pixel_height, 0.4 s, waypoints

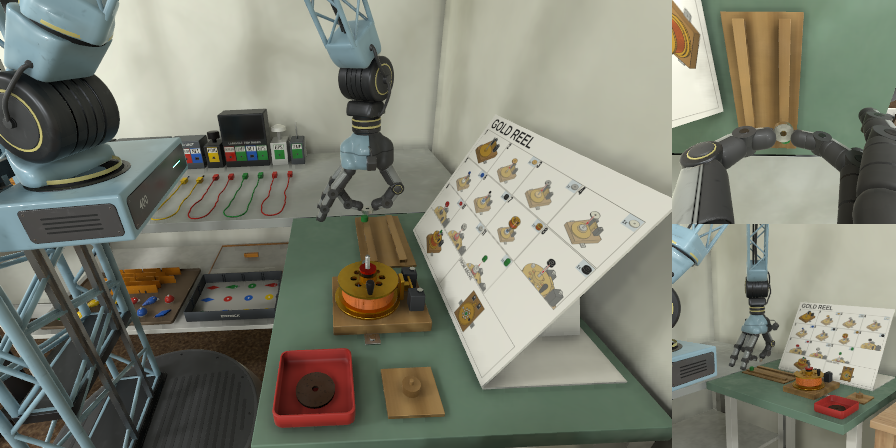R 58 355 731, 1 100 0, -100 1 2, 17, tips 0 -22 158, 30 104 172, 0 18 160, -30 106 171. Camera 420, -2 47 88, 100 4 0

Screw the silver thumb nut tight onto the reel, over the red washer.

R366213098500505501485t500506497i500493504m500493497r500491504
